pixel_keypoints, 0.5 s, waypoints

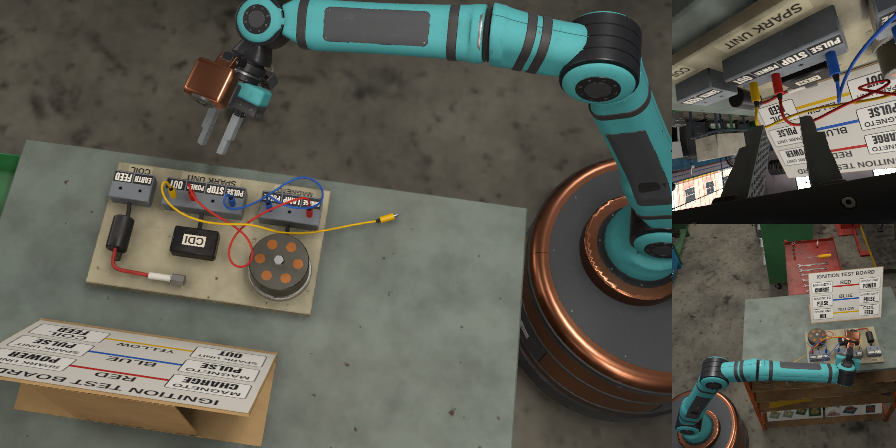R -212 -141 1470, -42 89 20, 87 45 -18, 28. Base. Camera 1436, 1 -39 -92

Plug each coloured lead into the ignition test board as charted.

R496323426469391475493412474 B500500500
